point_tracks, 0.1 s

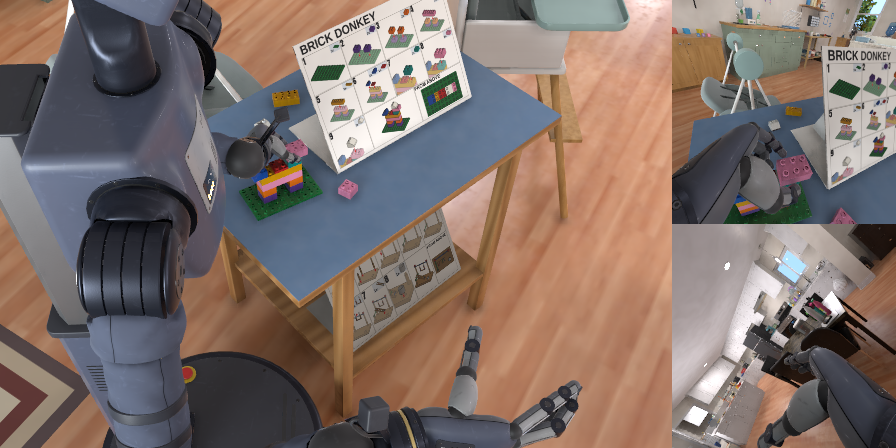R 203 153 809, 58 -67 46, 82 47 -34, 96, tips 15 -12 123, 21 106 124, 4 106 125, -13 107 122, -28 104 102. L -100 -156 1554, 58 21 79, 52 64 -56, 27, tips 15 -17 124, 15 -75 126, 6 -44 67, -10 -42 60, -22 -40 53. Base. Camera 1936, -1 -64 -77
0: (465.9, 452.1, 0.754)
1: (473.8, 335.1, 0.829)
2: (569.2, 391.7, 0.790)
3: (0.015, -0.012, 0.123)
4: (0.021, 0.106, 0.124)
5: (0.004, 0.106, 0.125)
6: (-0.013, 0.107, 0.122)
7: (-0.028, 0.104, 0.102)
10: (249.4, 131.1, 1.460)
11: (292.9, 155.4, 1.541)
12: (282.1, 142.3, 1.567)
13: (0.015, -0.017, 0.124)
14: (0.015, -0.075, 0.126)
15: (0.006, -0.044, 0.067)
16: (-0.010, -0.042, 0.060)
17: (-0.022, -0.040, 0.053)
base: (0.000, 0.000, 0.000)

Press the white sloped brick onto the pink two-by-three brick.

0: (465.9, 452.2, 0.754)
1: (473.8, 335.2, 0.829)
2: (569.2, 391.7, 0.790)
10: (248.2, 122.9, 1.448)
11: (293.3, 149.6, 1.527)
12: (280.7, 133.9, 1.558)
13: (0.015, -0.012, 0.125)
14: (0.015, -0.082, 0.126)
15: (0.006, -0.044, 0.073)
16: (-0.010, -0.040, 0.064)
17: (-0.021, -0.039, 0.058)
